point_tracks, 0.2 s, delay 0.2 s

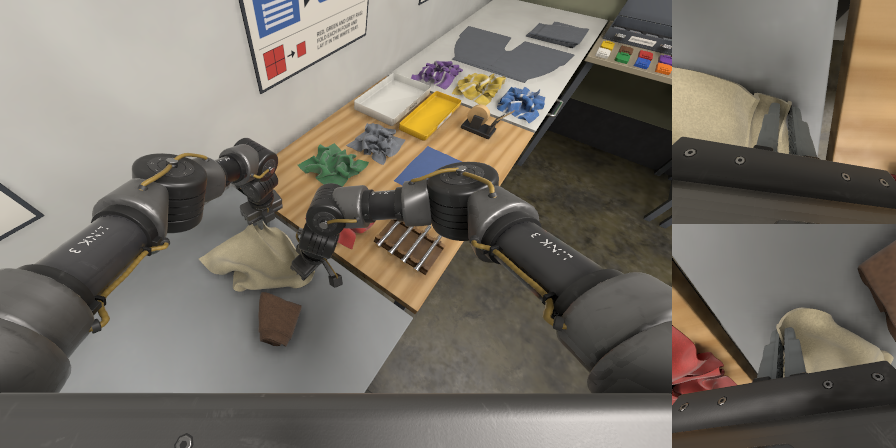R -73 121 776, -18 44 88, -64 62 -45, 4. L -228 -1 891, -16 50 85, 77 -47 42, 12. Base. Head 0 54. Camera 1559, 0 -58 -81
0: (313.6, 251.8, 0.670)
1: (311.4, 264.1, 0.781)
2: (305.4, 270.3, 0.770)
10: (260.3, 201.2, 0.788)
11: (267.2, 220.3, 0.897)
12: (258.1, 225.2, 0.884)
base: (0.000, 0.000, 0.000)
head: (0.001, 0.950)

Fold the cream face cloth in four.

0: (313.5, 251.6, 0.671)
1: (310.9, 264.6, 0.781)
2: (305.9, 269.6, 0.772)
10: (258.2, 202.8, 0.789)
11: (264.5, 222.3, 0.896)
12: (257.1, 226.3, 0.885)
base: (0.000, 0.000, -0.001)
head: (0.002, 0.949)
